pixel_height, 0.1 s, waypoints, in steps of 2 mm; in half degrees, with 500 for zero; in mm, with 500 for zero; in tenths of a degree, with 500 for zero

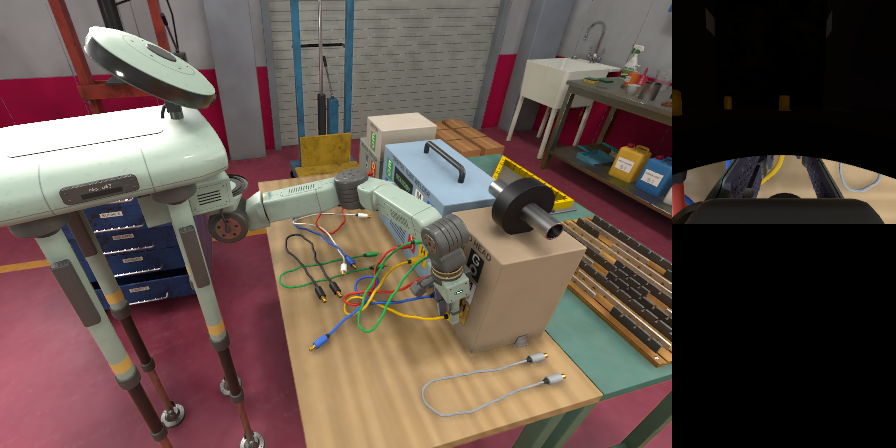R 274 652 573, 25 97 7, 27 0 -96, 20. Base. Camera 1549, 0 57 82, 100 0 0

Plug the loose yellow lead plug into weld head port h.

R451311449500500499511 B500501500
